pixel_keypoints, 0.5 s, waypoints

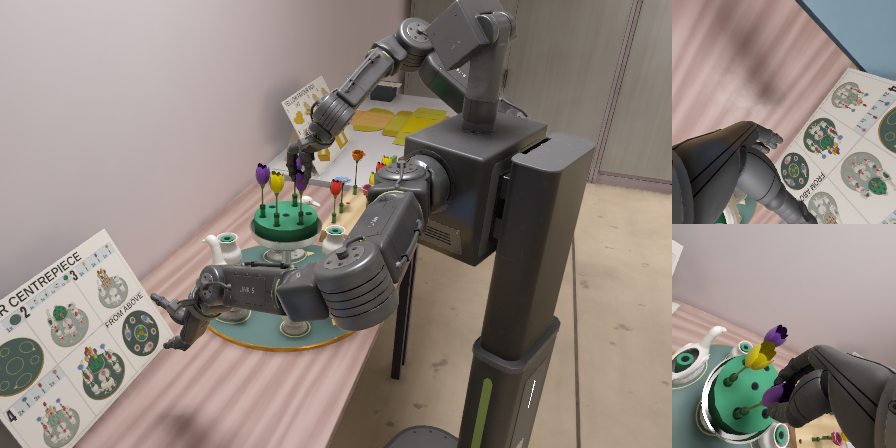R -82 -106 1371, -2 87 49, -66 -38 64, 18, tips 12 22 105, 20 52 105, 5 54 105, -9 36 49, -18 35 44. L -324 182 1112, -84 -7 53, -15 -92 -37, 81, tips 13 12 103, 17 -91 104, 4 -92 105, -11 -92 102, -23 -90 84. Base. Camera 864, 3 -88 -48

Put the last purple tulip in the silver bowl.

R463355500470434498458425502t500497500i500502500m500502500r500500500l500500500 L373660500t500500500i500500500m500501500r500500500l500500500 B500500500
